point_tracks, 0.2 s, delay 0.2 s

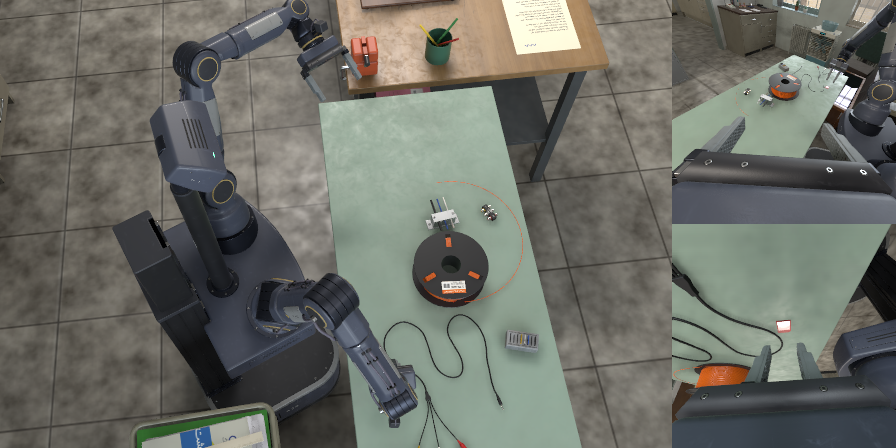R 128 359 1871, -5 -15 99, -99 12 -3, 36. L 9 -364 1951, 54 84 8, -79 54 -30, 110. Base. Camera 2687, -3 -46 -89
0: (391.6, 382.2, 1.752)
1: (396.6, 363.5, 1.872)
2: (374.7, 366.3, 1.870)
10: (313.9, 45.9, 1.942)
11: (319.0, 96.8, 1.931)
12: (357.8, 73.2, 1.971)
base: (0.000, 0.000, 0.000)

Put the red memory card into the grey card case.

0: (391.3, 382.6, 1.755)
1: (396.3, 364.0, 1.874)
2: (374.4, 366.7, 1.872)
10: (313.9, 45.9, 1.942)
11: (319.0, 96.8, 1.931)
12: (357.8, 73.1, 1.971)
base: (0.000, 0.000, 0.001)
